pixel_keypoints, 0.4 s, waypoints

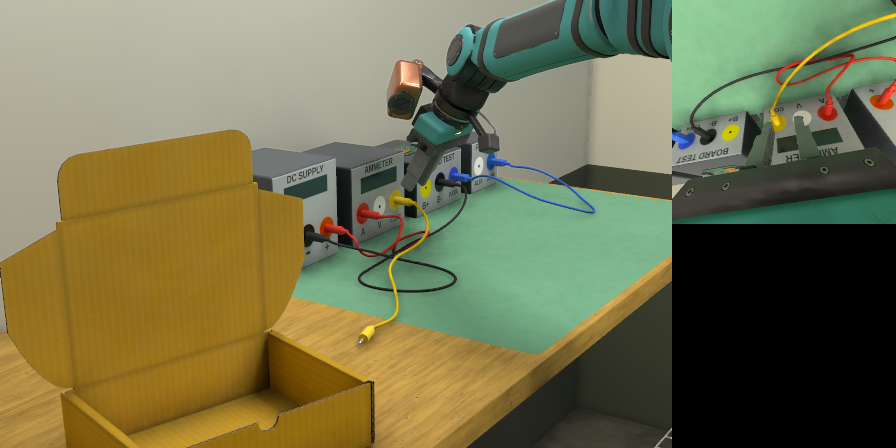R 125 -70 1641, -39 76 53, -58 24 -78, 28. Base. Camera 1340, -2 -96 -28

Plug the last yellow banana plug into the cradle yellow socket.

R613357439570454428568468421 B500500500
